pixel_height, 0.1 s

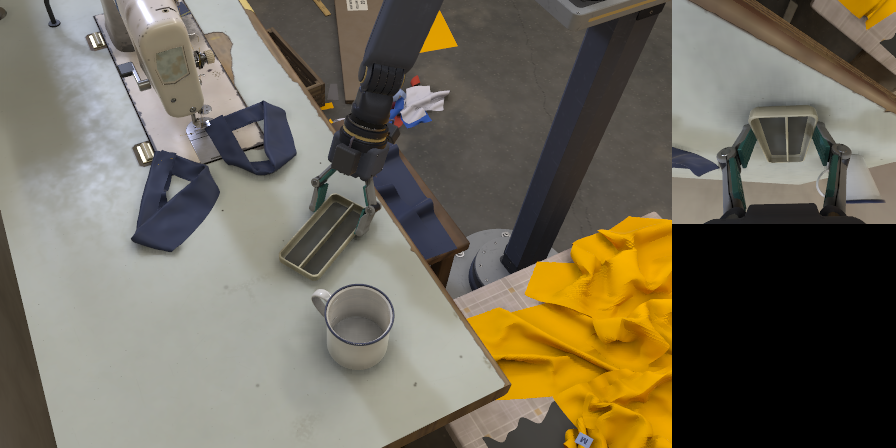R 16 796 632, -24 91 -35, 83 0 -55, 70. Camera 812, 1 79 61, 100 -1 0

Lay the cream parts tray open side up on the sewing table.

R338215016499500500491
